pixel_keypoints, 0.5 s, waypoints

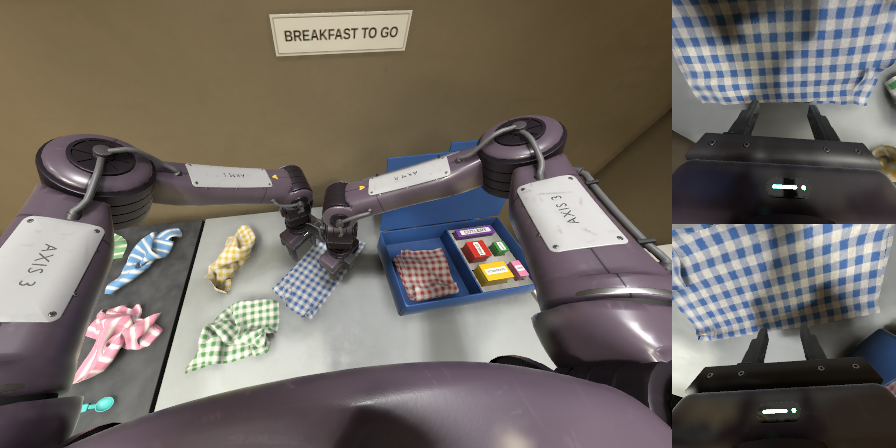R 10 137 675, 0 61 79, 65 -60 46, 46. L -102 81 720, 0 61 79, -65 60 -47, 70. Base. Head -8 52. Camera 670, 0 -61 -79

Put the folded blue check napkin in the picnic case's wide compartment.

R503548550496587543509565542 L465513548459558543478532541 B500500500
